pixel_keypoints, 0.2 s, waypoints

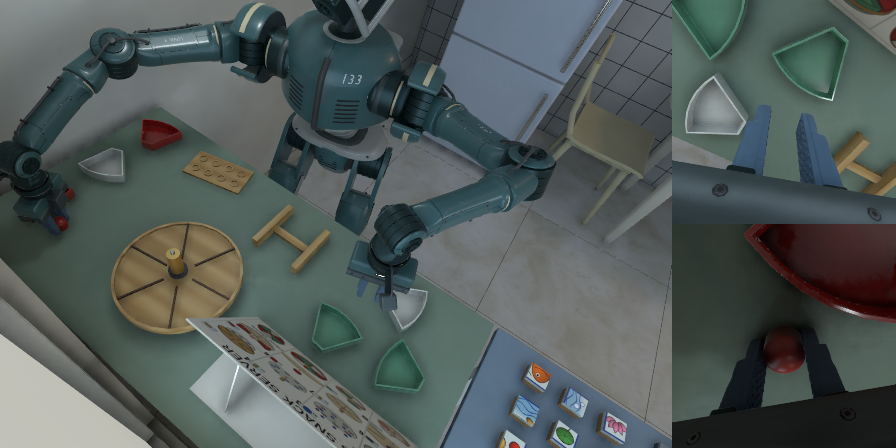R -651 -2 964, -15 59 79, 8 -79 60, 31. L 65 131 782, -15 59 79, -95 -31 5, 24. Base. Camera 870, 14 -59 -79

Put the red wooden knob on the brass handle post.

R203438483223495494227485475 L548553498522595500544606500 B500500501
